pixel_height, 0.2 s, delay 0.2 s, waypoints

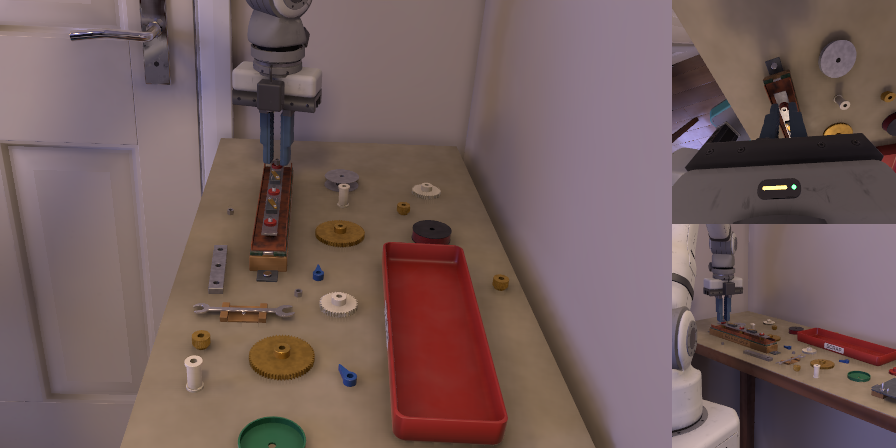R -64 384 930, 0 100 0, 98 0 -18, 13. Base. Camera 444, 2 47 89, 100 -5 0

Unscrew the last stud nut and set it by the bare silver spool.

R276153061500561500500 B500500500
